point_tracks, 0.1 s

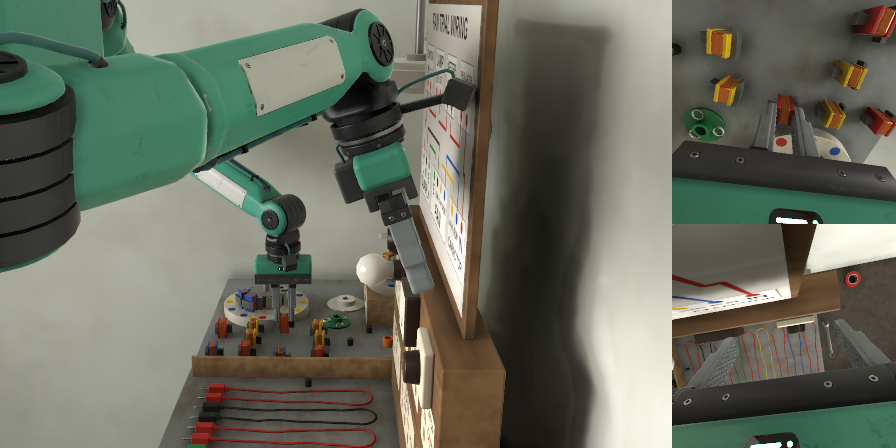R 78 33 723, 34 90 27, -1 30 -96, 110. L -104 181 1453, -1 96 29, -100 0 -3, 17. Base. Camera 653, 1 -96 -30
0: (374.1, 144.0, 0.690)
1: (407.4, 235.3, 0.785)
2: (419.4, 279.7, 0.661)
10: (282.3, 257.0, 1.417)
11: (274.0, 313.2, 1.452)
12: (292.5, 313.1, 1.453)
base: (0.000, 0.000, 0.000)

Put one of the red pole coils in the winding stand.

0: (373.4, 143.8, 0.689)
1: (407.0, 235.1, 0.784)
2: (418.9, 279.5, 0.660)
10: (278.6, 239.0, 1.419)
11: (272.9, 296.3, 1.451)
12: (286.2, 294.9, 1.458)
